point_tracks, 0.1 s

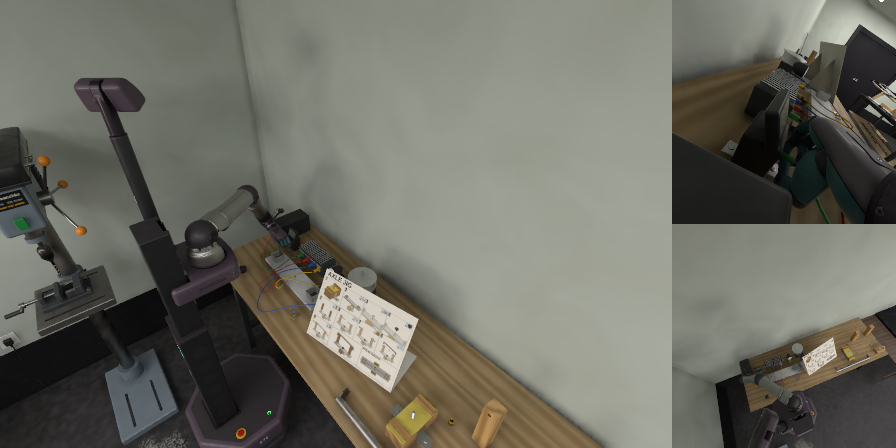R -265 127 1933, 34 82 46, 58 20 -79, 1, tips 17 36 105, 18 58 109, 7 45 63, -10 43 56, -22 41 51. Base. Camera 1229, -3 -82 -57
0: (278.4, 228.3, 1.877)
1: (286.4, 245.4, 1.941)
2: (288.1, 246.3, 1.924)
3: (0.017, 0.036, 0.105)
4: (0.018, 0.058, 0.109)
5: (0.007, 0.045, 0.063)
6: (-0.010, 0.043, 0.056)
7: (-0.022, 0.041, 0.051)
base: (0.000, 0.000, 0.000)

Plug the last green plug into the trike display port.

0: (278.3, 228.3, 1.877)
1: (286.2, 245.4, 1.941)
2: (288.1, 246.4, 1.924)
3: (0.017, 0.034, 0.105)
4: (0.018, 0.060, 0.109)
6: (-0.010, 0.042, 0.056)
7: (-0.021, 0.041, 0.051)
